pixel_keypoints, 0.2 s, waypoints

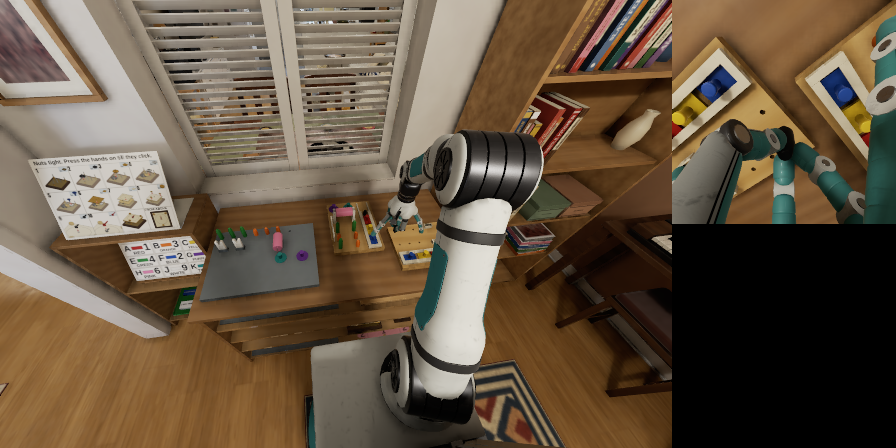R 238 9 880, -1 66 75, -9 -75 66, 9, tips 0 -10 145, 100 -32 140, 8 11 146, -8 11 146, -89 -29 145. Base. Head -8 48. Camera 814, 0 -67 -74

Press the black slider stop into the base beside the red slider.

R581474499574514491571500506t500533470i501500500m478471469r521471470l500500500 B500500500
